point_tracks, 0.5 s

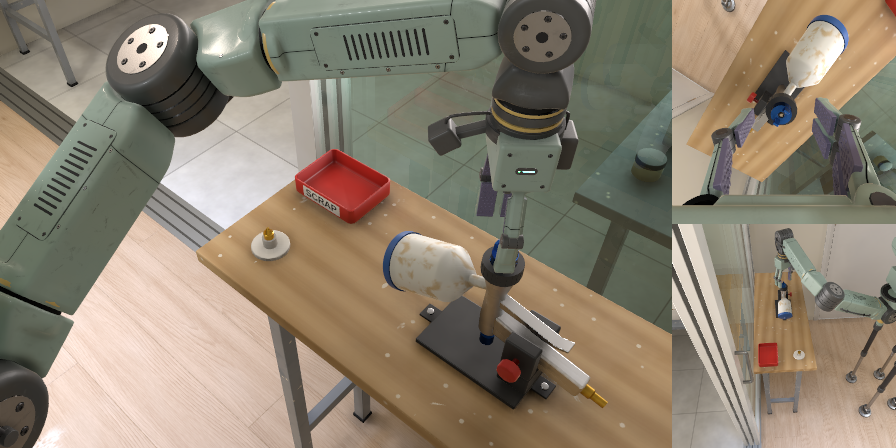R 176 7 670, 4 70 72, 8 -72 69, 70. Base. Camera 714, -5 -70 -72
0: (519.7, 140.7, 0.584)
1: (504.9, 262.1, 0.639)
2: (496.5, 200.5, 0.702)
base: (0.000, 0.000, 0.000)

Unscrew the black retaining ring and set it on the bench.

0: (529.3, 142.7, 0.582)
1: (513.4, 264.6, 0.636)
2: (506.6, 202.7, 0.698)
